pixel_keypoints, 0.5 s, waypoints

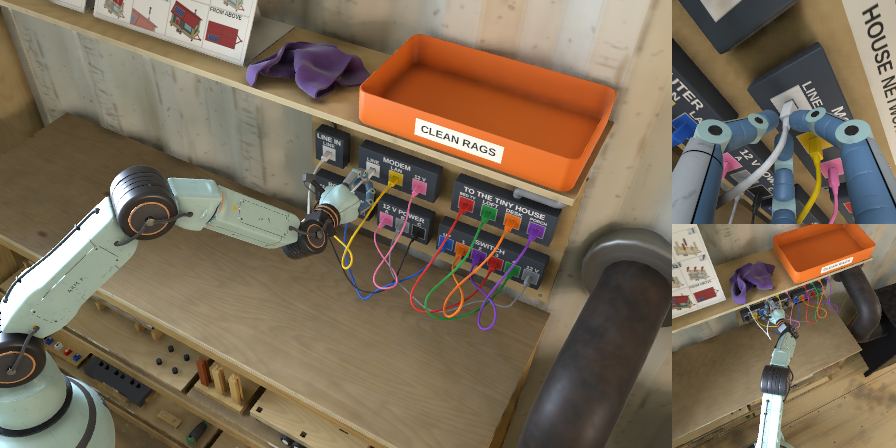R 62 -98 1564, 51 -52 69, 78 -7 -63, 13, tips 0 -14 147, 12 7 146, -13 7 147. Base. Camera 1298, 0 -72 -70

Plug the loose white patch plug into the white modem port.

R500472499522434496530433501t500510500i501501500m509495500
